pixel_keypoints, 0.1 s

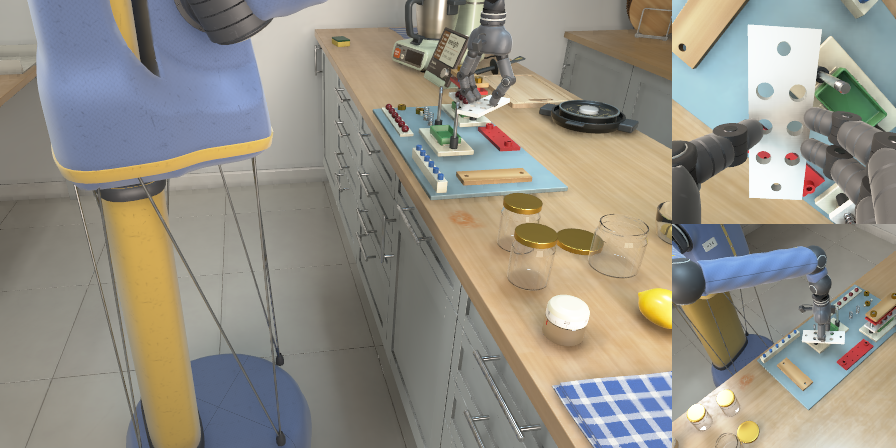R 380 -329 1478, 1 87 49, -75 -31 58, 34, tips 0 -30 177, 15 26 178, -15 26 178. Base. Camera 1518, 0 -87 -48

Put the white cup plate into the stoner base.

R641214508643286514629284502t500521493i500485495m500485495 B500500500
